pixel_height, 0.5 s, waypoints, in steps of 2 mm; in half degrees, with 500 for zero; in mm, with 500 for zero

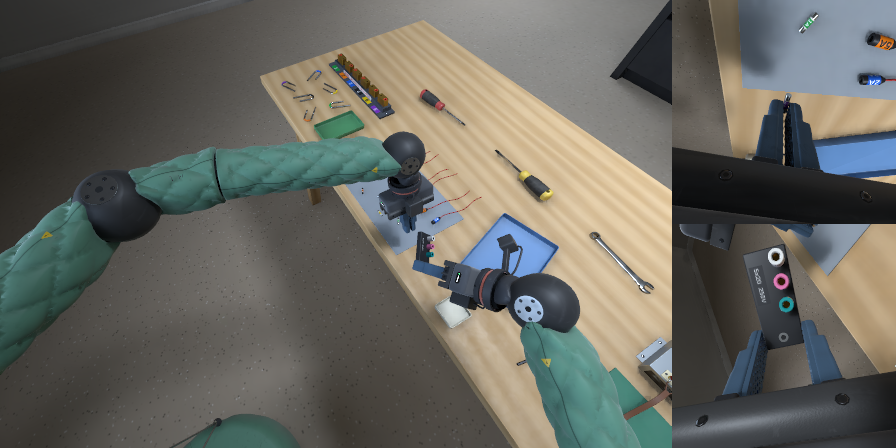R 157 573 238, -59 61 53, 74 67 6, 33. L 151 636 374, 19 96 -21, 91 -10 39, 4. Camera 1526, -4 85 52, 100 4 0

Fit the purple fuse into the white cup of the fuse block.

R423265478510496498467 L417216484473473483496
